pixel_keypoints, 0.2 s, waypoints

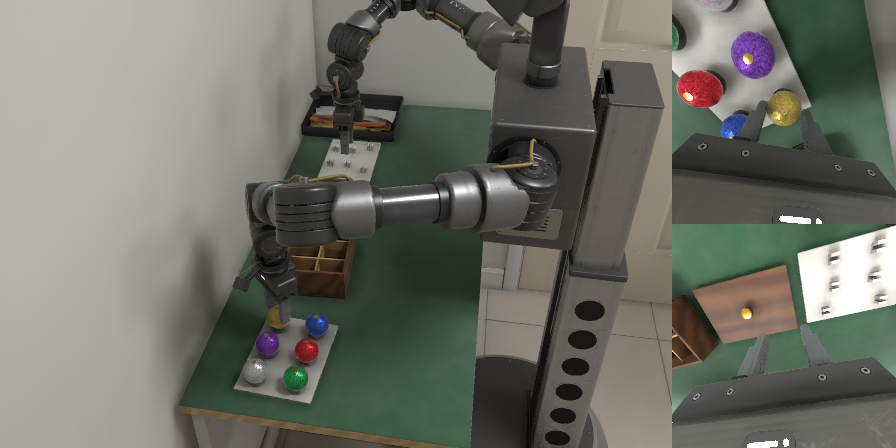R 29 -210 1859, 3 79 61, 20 -60 77, 45. L -124 184 1510, 3 79 61, -56 -49 67, 46. Base. Camera 1120, -4 -79 -61

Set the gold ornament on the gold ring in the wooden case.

R509319500 L436559497435611496449635498
